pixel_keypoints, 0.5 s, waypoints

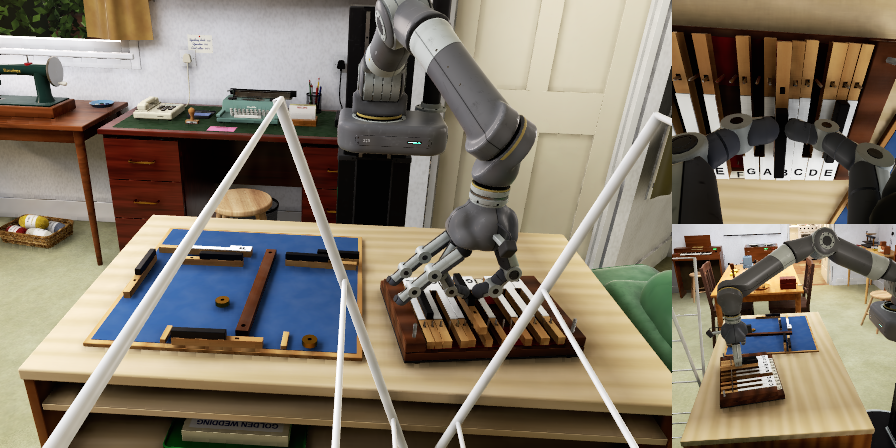R 228 122 928, -7 91 42, -99 -2 -12, 5, tips 0 -17 158, 30 126 155, 0 11 161, -30 126 155. Base. Camera 570, 3 -91 -42

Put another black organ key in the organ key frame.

R641529510635621509624621510t500506497i500500500m500491495r500500500 B500500500
